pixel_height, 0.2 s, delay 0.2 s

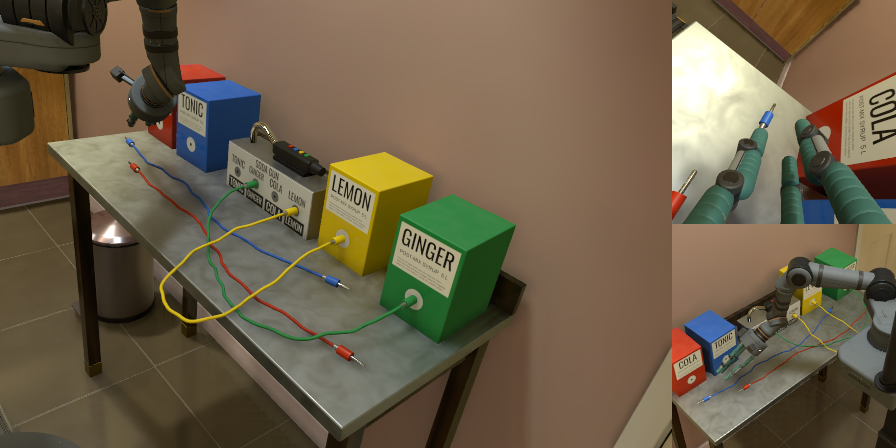R -429 495 1345, -41 57 72, -29 -82 49, 34. Camera 605, 7 47 88, 99 -15 0

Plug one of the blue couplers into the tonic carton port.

R132131059511486507500
